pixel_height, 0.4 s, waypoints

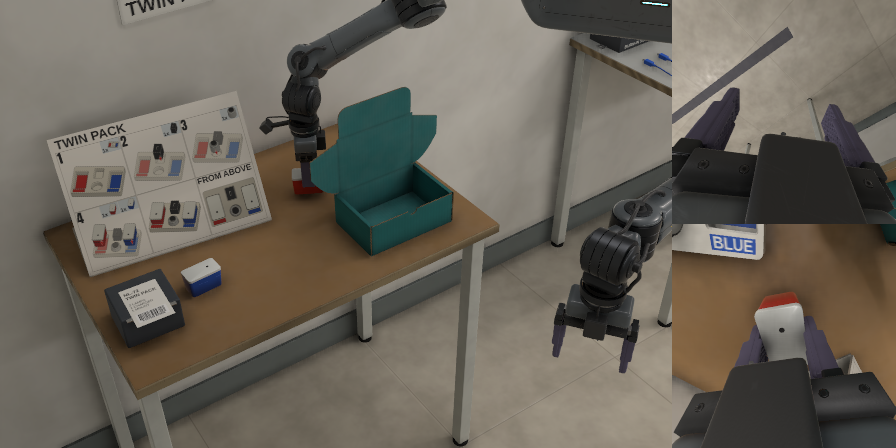R -118 1149 1658, 0 100 0, 4 0 -100, 42. L 363 1041 965, 0 100 0, -93 0 37, 94. Base. Camera 1203, -3 62 79, 100 5 0

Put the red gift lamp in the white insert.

R313140138500553500489 L589353162 B500500500
